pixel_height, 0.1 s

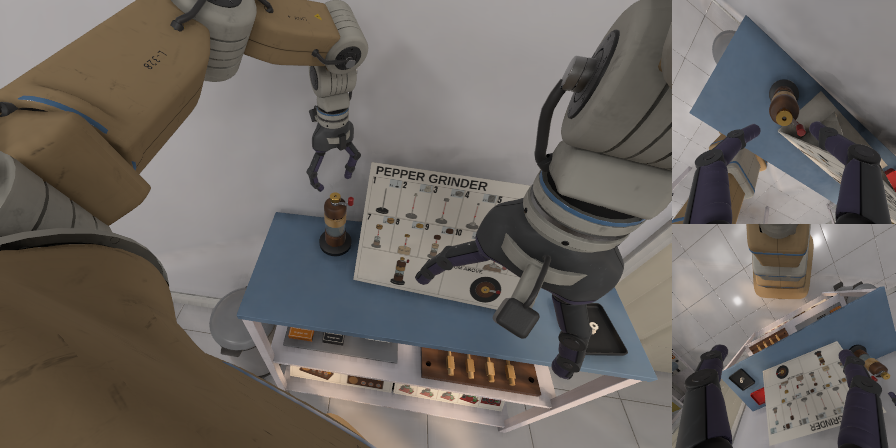R 155 306 140, 0 100 0, -75 0 66, 126, tips 0 -74 146, 0 74 147. L -5 479 545, 1 100 -1, 84 0 55, 58, tips 0 38 146, 0 -36 147. Base. Head 41 49. Camera 712, 0 76 65, 100 0 0

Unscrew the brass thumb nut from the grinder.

R488314406500500500500 L333179230500500500497t500494500i500506500 B500500500
